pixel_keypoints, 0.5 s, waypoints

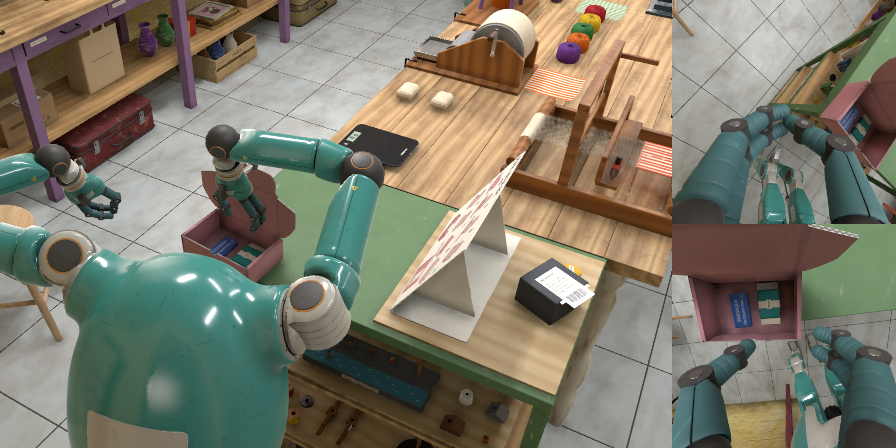R -219 -14 1618, 7 67 74, 84 37 -40, 63, tips 0 -41 145, 12 40 146, -12 39 146. L -550 -33 1689, 24 44 87, 94 -33 -9, 0, tips 0 7 145, 12 -2 146, -12 -2 146. Base. Camera 2057, 2 -77 -63

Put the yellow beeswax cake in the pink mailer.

R438429456431477459461497458t500499500i500500500m500500500 L247444500278477500271481500t500499499i500501500m500500500 B500500500
